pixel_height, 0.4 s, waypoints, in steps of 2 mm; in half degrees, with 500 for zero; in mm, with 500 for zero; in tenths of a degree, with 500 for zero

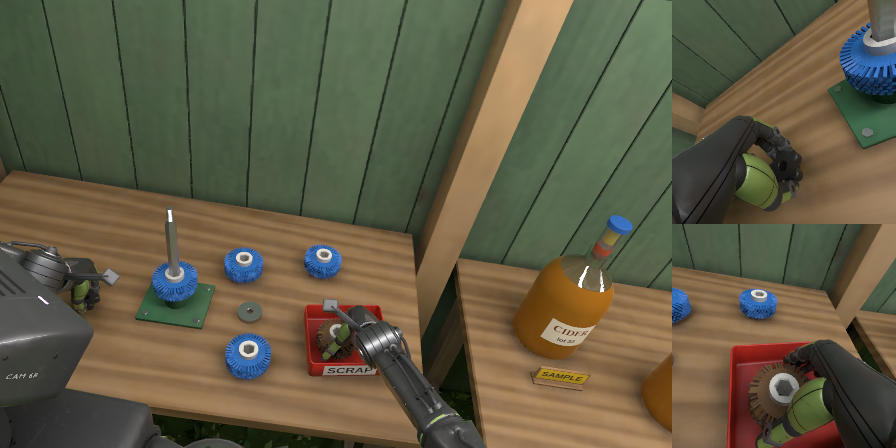R 139 875 642, -38 91 17, 41 0 91, 95, tips 15 -8 124, 21 102 125, 4 103 126, -13 102 122, -28 99 105. L -380 869 668, 0 100 0, 10 0 -99, 24, tips 14 -27 124, 26 -66 126, 4 -66 125, -10 -43 56, -22 -42 51. Base. Camera 1674, 10 66 75, 99 -15 0

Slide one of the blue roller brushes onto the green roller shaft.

R340312429502506501501t500499499i500502499m500501500r500502500l500504498 L085299403500500500485t500478493i495512496m502516493r500500500l501501501 B500500500
